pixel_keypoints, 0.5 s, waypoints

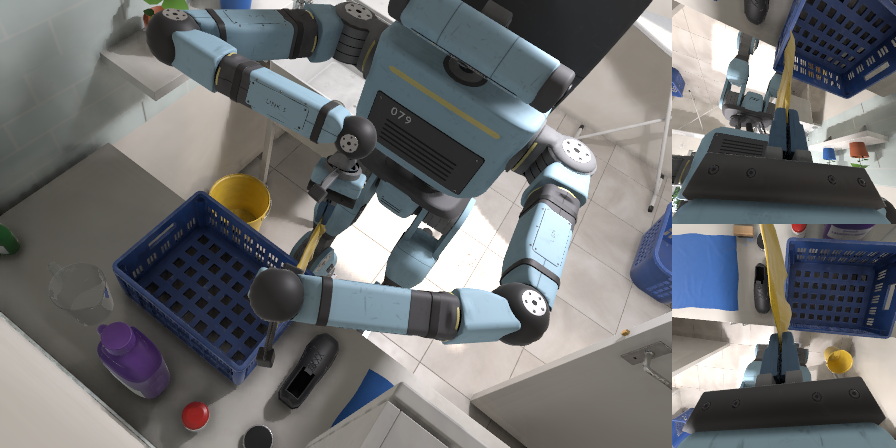R -24 -19 922, -33 78 53, -91 -40 1, 2. L -88 122 824, -3 13 99, -91 -41 3, 2. Camera 2107, 20 -50 -84

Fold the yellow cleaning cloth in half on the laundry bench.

R517421509500497510493493510 L457616511456610510464615510
